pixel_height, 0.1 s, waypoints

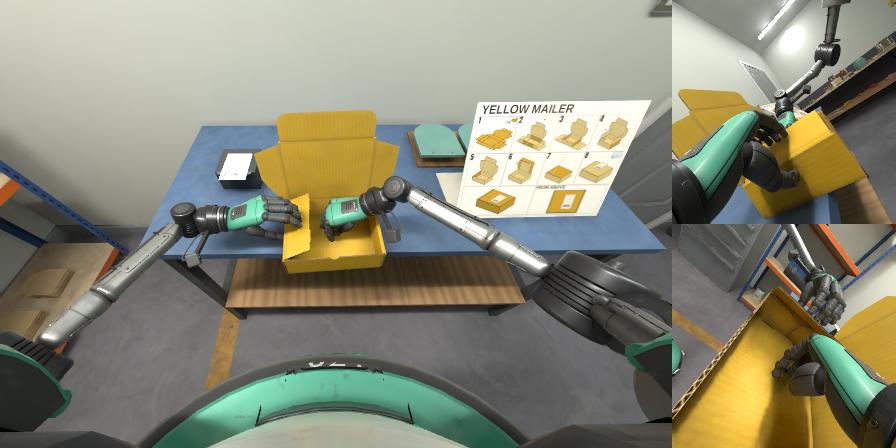R -8 549 351, -23 97 5, -97 -23 -4, 0, tips 15 54 119, 25 47 123, 4 45 121, -12 51 121, -27 53 110. L -114 486 326, 74 67 8, -66 75 -8, 54, tips 14 -12 124, 21 -81 125, 4 -82 125, -12 -83 121, -27 -85 109. Base. Head -1 52. Camera 564, 0 82 58, 100 0 0

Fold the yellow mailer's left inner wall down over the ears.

R333238000500499498500t492491503i503506503m499506504l500500500 L291231067497500522503t501502500i500499500m500499500r500500500l500499500 B500500500 E500499
